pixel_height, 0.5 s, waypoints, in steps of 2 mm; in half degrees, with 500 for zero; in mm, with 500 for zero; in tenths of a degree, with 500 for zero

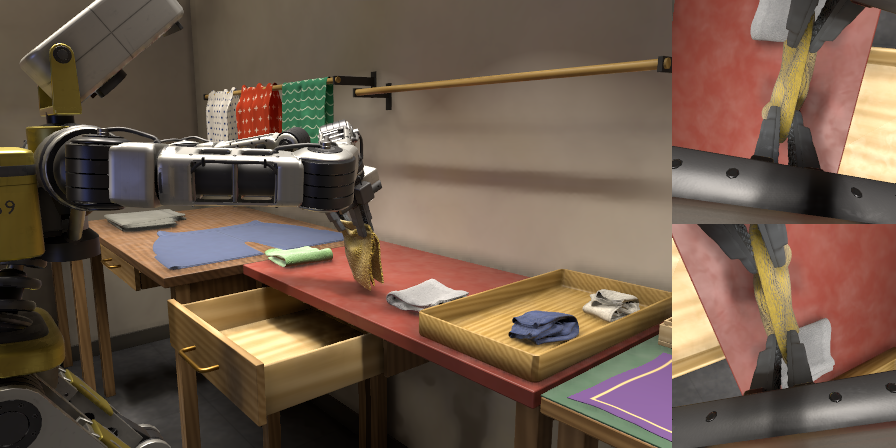R 57 216 1109, 26 91 32, 75 -40 53, 8. L 12 217 1177, 51 86 -6, -75 40 -53, 10. Base. Camera 1130, 0 18 98, 100 2 0

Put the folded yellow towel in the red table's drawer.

R362223463498500503497 L340218463498500503495 B500500500
